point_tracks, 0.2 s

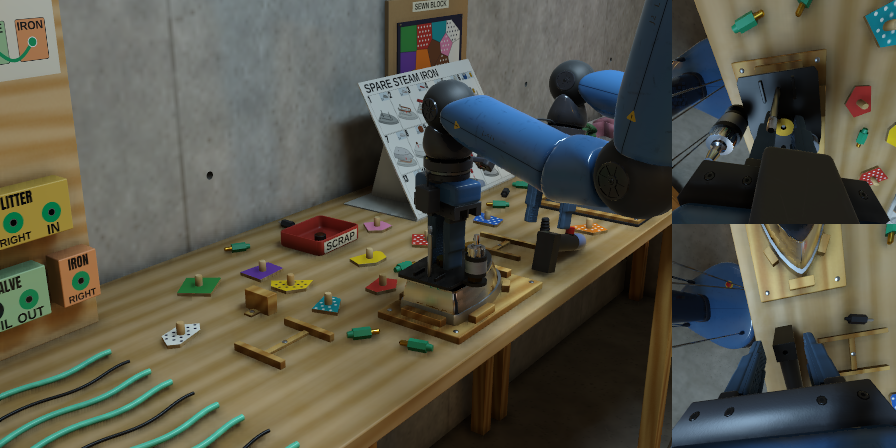R 351 -10 1357, -15 98 12, -76 -20 62, 48. L 161 49 1207, 2 95 32, -52 -26 81, 22. Base. Camera 536, -2 -94 -33
0: (560.1, 145.4, 1.342)
1: (566.0, 221.2, 1.336)
2: (528.1, 213.4, 1.378)
10: (446.6, 177.6, 1.169)
11: (435.6, 251.9, 1.224)
12: (453.6, 260.5, 1.190)
base: (0.000, 0.000, 0.000)

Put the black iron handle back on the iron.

0: (560.1, 145.4, 1.342)
1: (566.0, 221.3, 1.336)
2: (528.1, 213.4, 1.378)
10: (445.9, 177.1, 1.168)
11: (441.9, 251.1, 1.224)
12: (446.6, 260.0, 1.190)
